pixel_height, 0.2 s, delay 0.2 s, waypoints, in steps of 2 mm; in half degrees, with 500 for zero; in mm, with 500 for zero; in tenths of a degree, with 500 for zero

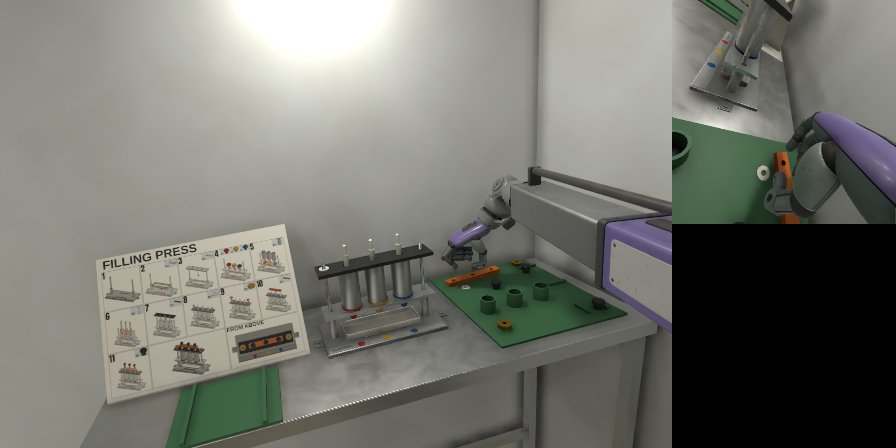R 280 447 895, -1 100 -1, -96 0 27, 14, tips 17 24 104, 17 71 105, 7 36 86, -9 31 78, -18 32 70. Base. Camera 1366, -4 29 96, 99 14 0

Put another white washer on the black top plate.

R465276449500500500501t501499500i500500501m499500500r500500500l501500500 B501500500
